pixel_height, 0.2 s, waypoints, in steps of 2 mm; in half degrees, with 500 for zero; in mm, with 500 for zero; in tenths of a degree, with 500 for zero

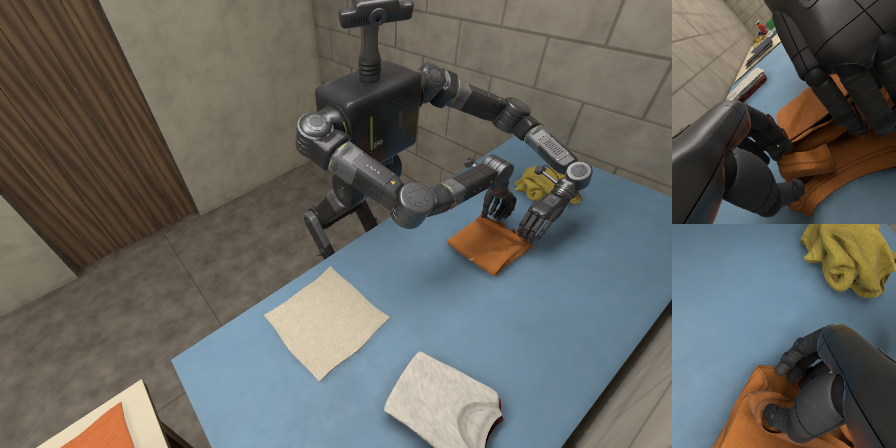R 433 864 904, -21 97 -15, 79 25 56, 32, tips 15 25 124, 21 71 126, 4 72 125, -13 70 123, -29 72 111. L 521 863 810, -31 93 -22, 75 38 54, 30, tips 15 -25 125, 21 -71 126, 4 -69 125, -13 -70 123, -29 -72 110. Base. Camera 1712, -6 69 72, 100 9 0

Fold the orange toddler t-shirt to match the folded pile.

R489213424504500495515t500491500i500506500m500506500r500507500l501508499 L526231425507500492516t500509500i500494500m500492500r500492500l501492499
